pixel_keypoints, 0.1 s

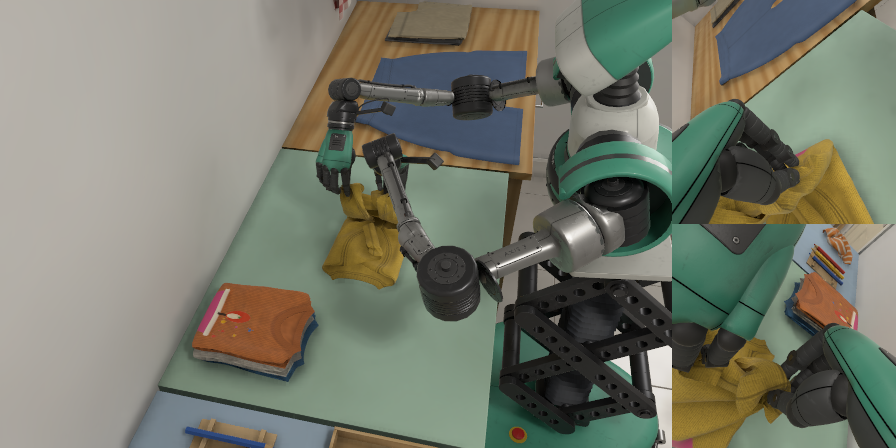R 19 -80 1426, 6 73 68, -24 67 -70, 0, tips 17 39 124, 24 52 126, 2 47 126, -13 47 122, -27 49 110. L 140 -67 1407, 6 73 68, -25 67 -70, 0, tips 14 -37 125, 20 -51 126, 4 -49 125, -13 -47 122, -27 -49 109. Base. Camera 1067, -6 -73 -68

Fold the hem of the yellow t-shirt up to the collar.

R502401489505459490503468490t502529486i495483491m503491495l500501500 L559408489558476490560467490t504468485i499519491m501507496r500500500l500500500 B500500500
